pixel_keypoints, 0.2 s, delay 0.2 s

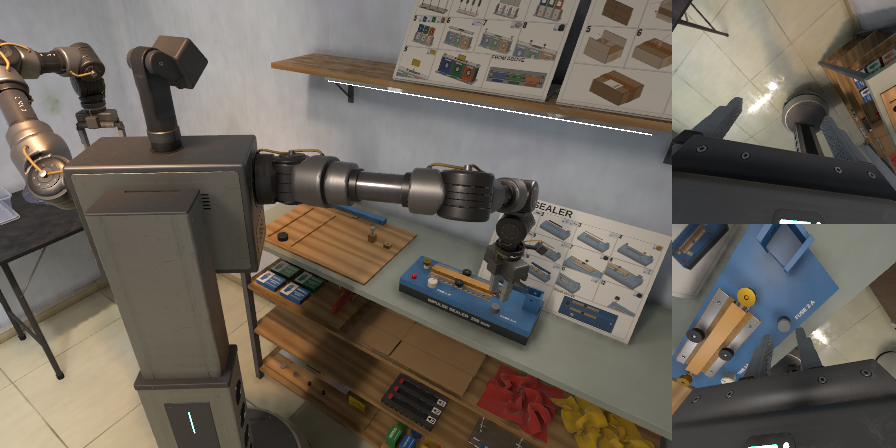R 431 180 1131, 1 86 52, 34 48 -81, 33. L -752 -251 1401, 1 86 52, 100 -2 2, 110. Base. Camera 864, -1 -86 -52

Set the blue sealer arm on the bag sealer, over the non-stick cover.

R670538493655585494668603494 L261331500 B500500500
